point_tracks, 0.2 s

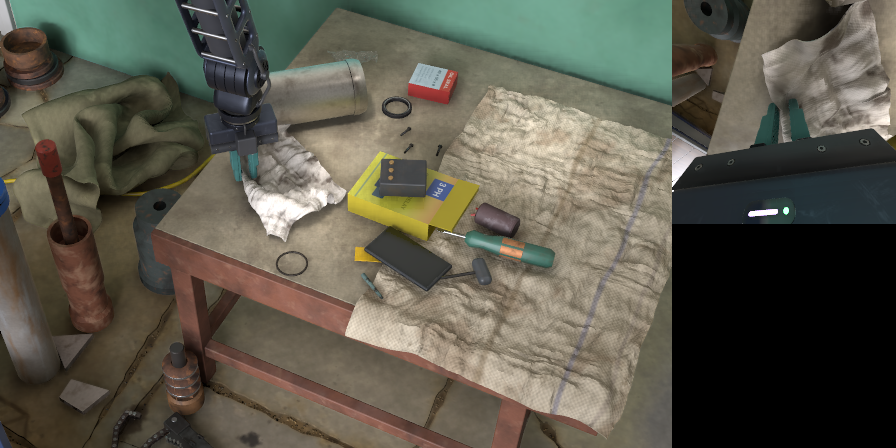R -154 -90 1748, 0 68 74, 96 -21 19, 15. Camera 1246, 0 -68 -74
0: (239.5, 116.7, 1.659)
1: (233.9, 172.0, 1.744)
2: (254.4, 167.8, 1.751)

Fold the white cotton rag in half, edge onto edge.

0: (239.5, 116.8, 1.659)
1: (236.3, 171.6, 1.745)
2: (252.1, 168.4, 1.750)
